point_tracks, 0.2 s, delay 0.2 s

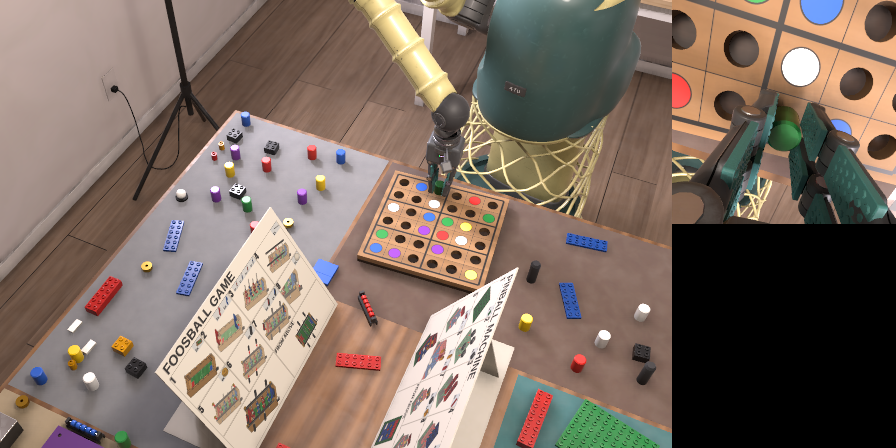R 261 -102 1826, 1 66 75, -93 -26 24, 22. Base. Camera 1373, -1 -65 -76
0: (444.3, 147.1, 1.736)
1: (447.3, 184.4, 1.821)
2: (431.3, 180.3, 1.831)
base: (0.000, 0.000, 0.000)

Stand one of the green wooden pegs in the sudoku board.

0: (444.2, 148.6, 1.740)
1: (446.0, 185.5, 1.826)
2: (432.2, 181.9, 1.834)
